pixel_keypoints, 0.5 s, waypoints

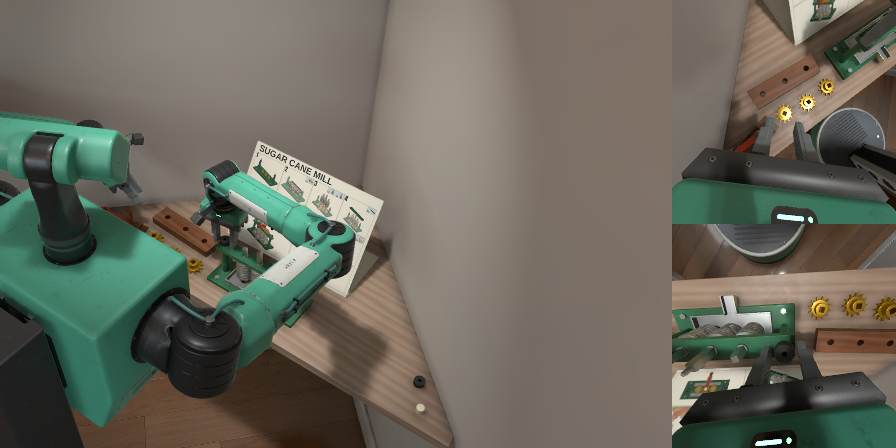R -283 40 1792, -8 71 70, -90 -35 25, 37. L -515 -77 1820, 33 60 73, 21 70 -68, 29. Base. Camera 1443, 8 -70 -71

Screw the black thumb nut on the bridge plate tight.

R388471500393524503386520497 L276408500 B500500500
